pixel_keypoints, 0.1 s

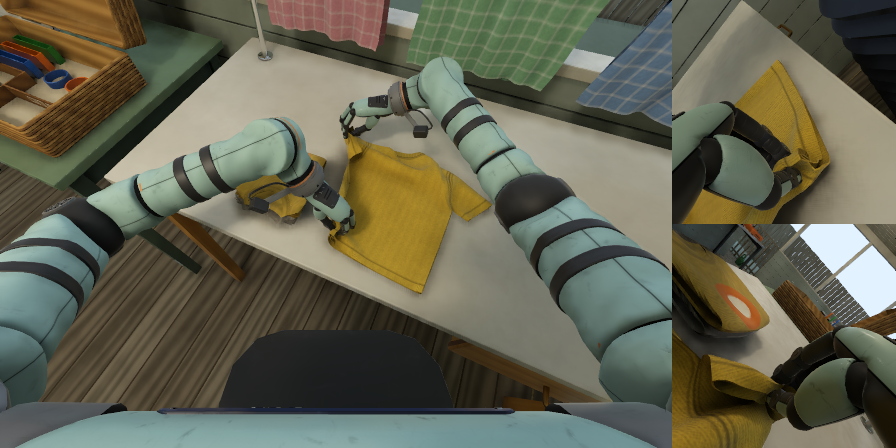R 37 -208 633, -37 40 84, -92 -26 -28, 0, tips 13 40 102, 19 49 105, 4 47 104. L -4 9 535, 0 47 88, -93 -32 17, 0, tips 13 -38 101, 15 -50 105, 3 -47 104. Base. Head 0 54. Camera 1349, 0 -47 -88

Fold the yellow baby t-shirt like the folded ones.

R542300494521366497510360494t504523487i497479490m500491495 L496454500t504478487i502520491m501507496 E500499
